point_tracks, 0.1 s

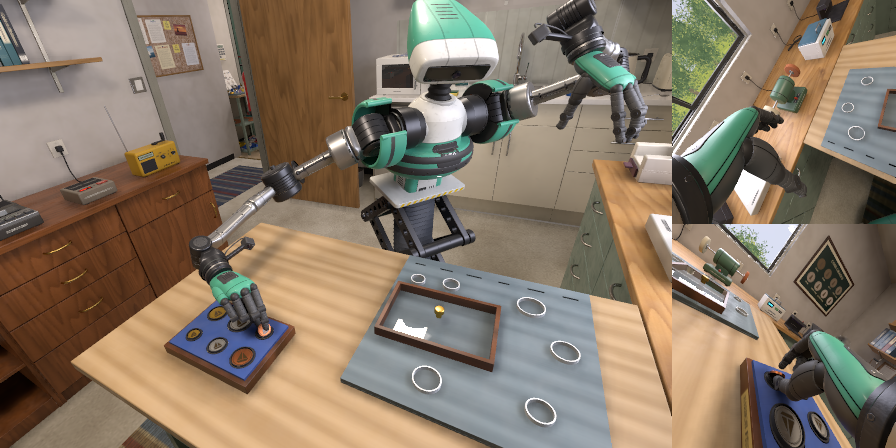R -154 207 695, 46 89 1, 51 -25 -82, 5, tips 15 33 124, 16 61 125, 7 44 71, -10 39 63, -22 40 58. L 492 -183 649, 8 87 49, -40 -43 81, 96, tips 15 12 123, 21 -106 124, 4 -106 125, -13 -107 122, -28 -104 102. Base. Camera 564, -8 -87 -49
0: (233.8, 271.8, 0.693)
1: (258.7, 323.3, 0.705)
2: (262.6, 323.2, 0.685)
3: (0.015, 0.033, 0.124)
4: (0.016, 0.061, 0.125)
5: (0.007, 0.044, 0.071)
6: (-0.010, 0.039, 0.063)
7: (-0.022, 0.040, 0.058)
10: (610.0, 59.7, 0.590)
11: (561.4, 122.8, 0.696)
12: (622.4, 134.8, 0.602)
13: (0.015, 0.012, 0.123)
14: (0.021, -0.106, 0.124)
15: (0.004, -0.106, 0.125)
16: (-0.013, -0.107, 0.122)
17: (-0.028, -0.104, 0.102)
base: (0.000, 0.000, 0.000)

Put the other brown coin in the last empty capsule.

0: (233.4, 270.6, 0.691)
1: (258.3, 322.3, 0.703)
2: (262.4, 322.2, 0.682)
3: (0.014, 0.031, 0.125)
5: (0.007, 0.044, 0.073)
6: (-0.010, 0.040, 0.065)
7: (-0.022, 0.040, 0.059)
10: (609.9, 59.7, 0.590)
11: (561.4, 122.8, 0.696)
12: (622.5, 134.8, 0.602)
